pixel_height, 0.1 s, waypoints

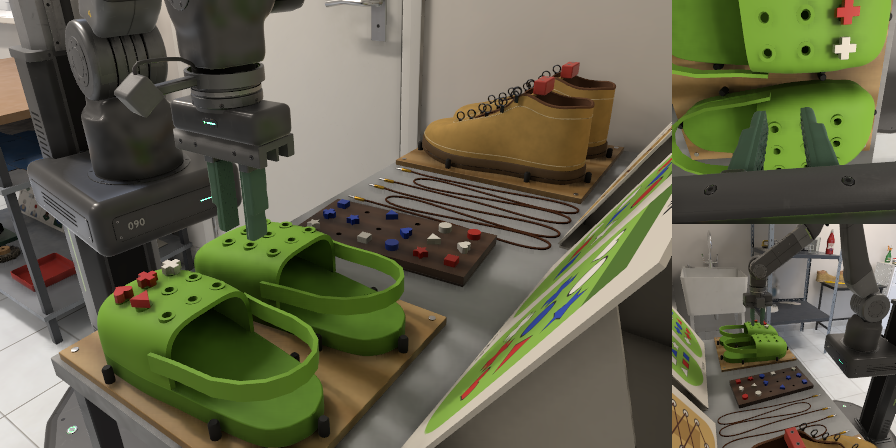R -102 241 492, -1 100 -1, -81 0 58, 28. Camera 365, -2 45 89, 100 4 0

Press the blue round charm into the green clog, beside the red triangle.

R299203120501502499500
